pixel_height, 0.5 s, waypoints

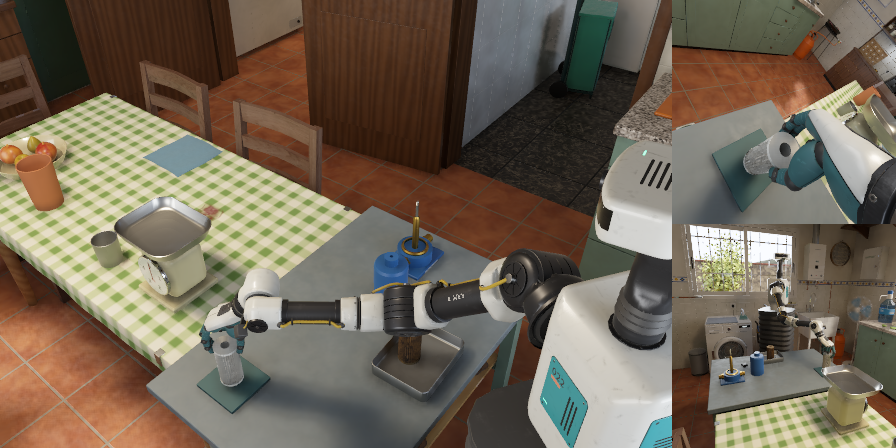R -296 1123 938, 0 100 0, -98 0 18, 49, tips 15 16 124, 24 80 125, 6 79 125, -10 40 58, -21 40 53. Base. Camera 1258, -2 63 78, 100 3 0

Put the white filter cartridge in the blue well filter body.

R222309253500488500486t504543485i497476495m499477493r500501499l500501499 B500500500
